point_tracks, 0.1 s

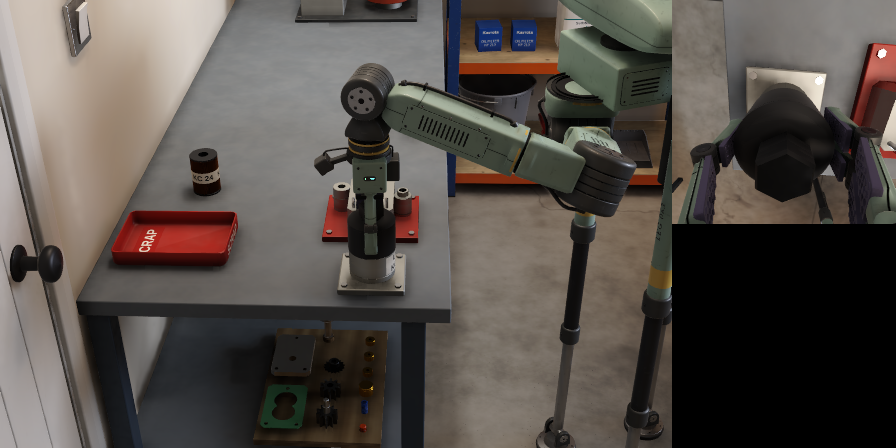R 56 11 1557, 3 85 52, 1 -53 85, 77. Base. Camera 916, -4 -85 -52
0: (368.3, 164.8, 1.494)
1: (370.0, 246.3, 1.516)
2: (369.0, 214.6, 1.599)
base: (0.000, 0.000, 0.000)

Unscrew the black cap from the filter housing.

0: (368.3, 164.9, 1.494)
1: (371.4, 244.1, 1.522)
2: (367.7, 216.7, 1.593)
